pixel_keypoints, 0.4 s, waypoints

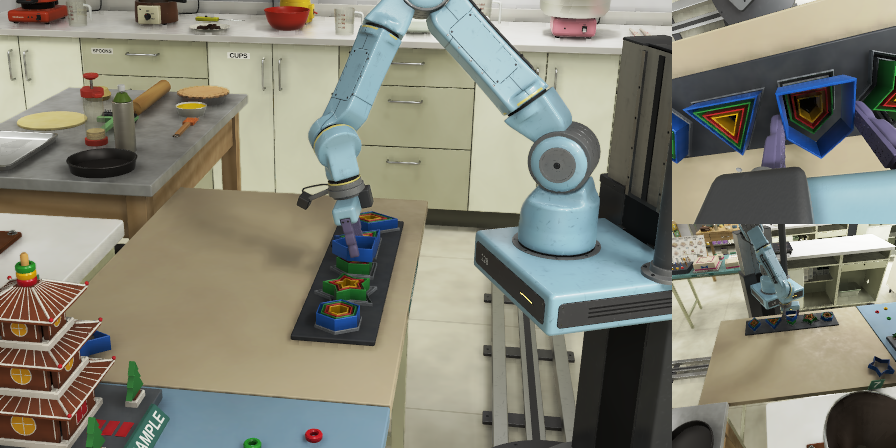R 42 25 1783, 23 92 31, -14 35 -93, 64. Base. Camera 1527, 0 -93 -36

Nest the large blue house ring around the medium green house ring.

R507431501524508499518530502 B500500500
